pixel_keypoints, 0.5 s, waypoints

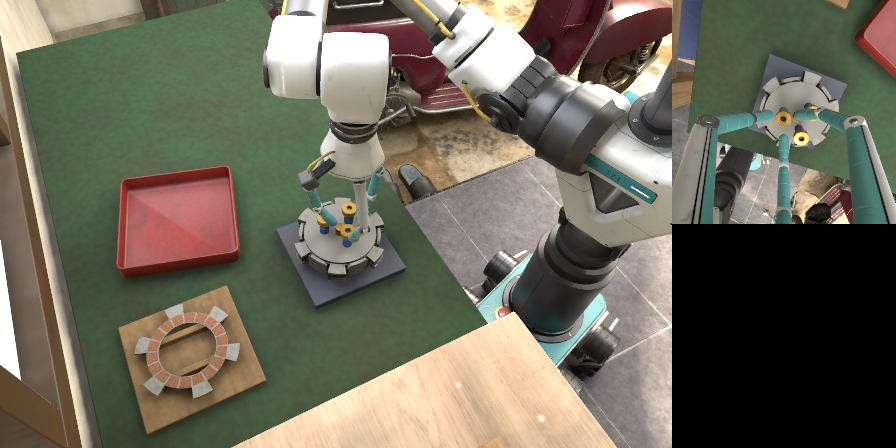R 20 -1 830, -1 59 81, -27 -78 56, 35, tips 0 -24 199, 21 12 200, -21 12 200. Camera 787, 2 -59 -81

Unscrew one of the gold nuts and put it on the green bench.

R514433518517529516505487515t500500500i500500500m500500500
